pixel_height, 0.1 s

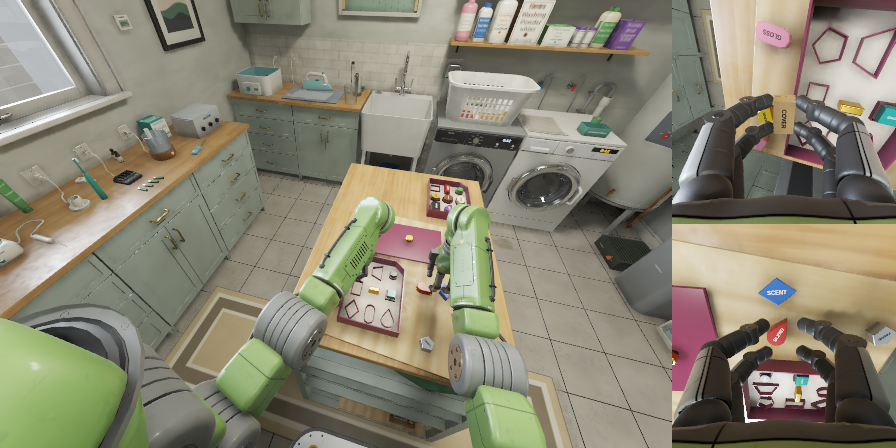R 313 659 427, -1 100 0, -16 0 -99, 30, tips 18 -23 147, 18 23 147, -18 22 146, -18 -23 146. L 37 644 453, -22 97 6, 96 23 -17, 22, tips 18 19 146, 18 -19 146, -18 -19 146, -18 19 146. Base. Head 15 45. Camera 747, 0 70 72, 100 0 0

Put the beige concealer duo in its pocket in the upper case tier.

R448280085500499499501t500500500m500500500r500501500 L357273100499509505485t500497499i500506498m500506499r500494498 B500500500
